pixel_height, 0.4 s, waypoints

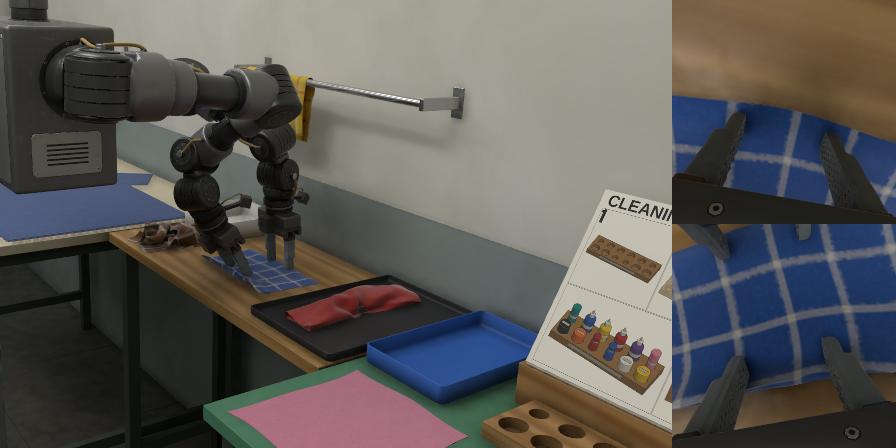R -188 579 1653, 39 87 31, 62 0 -78, 62. L -99 582 1723, 5 100 4, 62 0 -79, 62. Base. Camera 598, 1 27 96, 100 -5 0

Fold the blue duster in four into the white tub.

R238267017500501500500 L279260013499500500500 B501500500
